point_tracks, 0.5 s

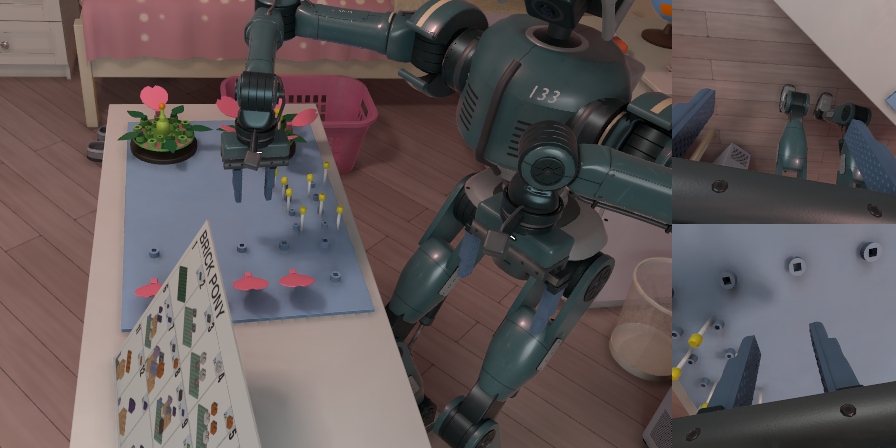R -149 -55 1274, -11 75 65, -96 8 -26, 43. L 210 89 901, -10 79 61, -63 -52 57, 110. Base. Camera 858, 10 -78 -61
0: (254.5, 136.5, 1.196)
1: (269.3, 191.1, 1.282)
2: (234.5, 193.5, 1.265)
10: (525.3, 218.5, 0.828)
11: (462.6, 264.6, 0.938)
12: (541.4, 324.1, 0.864)
base: (0.000, 0.000, 0.000)

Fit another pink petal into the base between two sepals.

0: (295.2, 189.4, 1.132)
1: (308.0, 242.9, 1.218)
2: (271.6, 245.2, 1.204)
10: (525.4, 218.8, 0.828)
11: (462.6, 264.8, 0.938)
12: (541.4, 324.4, 0.864)
